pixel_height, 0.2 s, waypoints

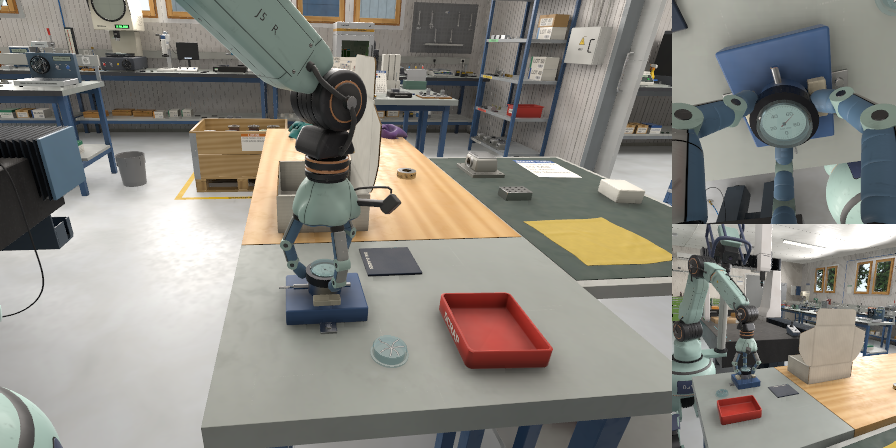R -9 316 523, 0 100 0, -59 0 -81, 50, tips 0 -33 146, 29 17 146, -29 17 146. Base. Camera 376, 1 41 91, 100 -2 0

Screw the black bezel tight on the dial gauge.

R324270061500505500485t500530486i462480477m537480477 B500500500
